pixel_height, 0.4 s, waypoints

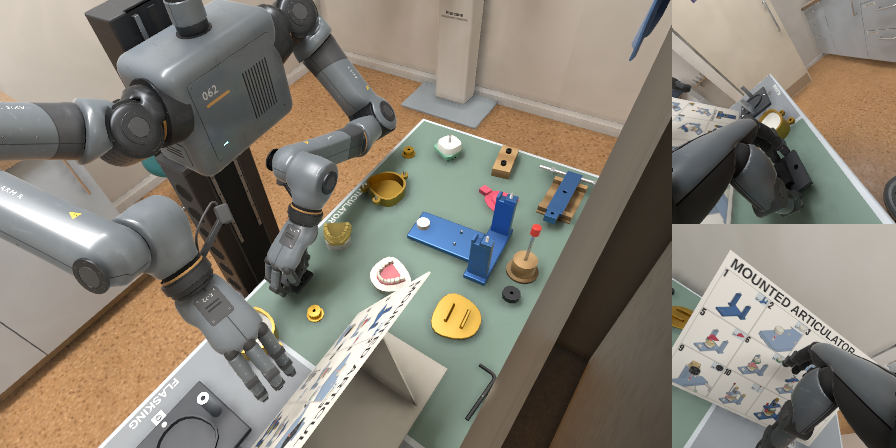R -192 566 282, 0 100 1, 69 1 -72, 96, tips 17 -13 122, 29 106 123, 6 107 125, -18 107 121. L -188 723 513, 1 100 1, 61 -1 79, 50, tips 17 -12 124, 26 -79 125, 6 -78 125, -13 -40 62. Base. Camera 766, -10 75 66, 99 14 0

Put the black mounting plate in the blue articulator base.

R255346199 L313257079500472500485t500494500i500503500m500503500r500499497 B500500500
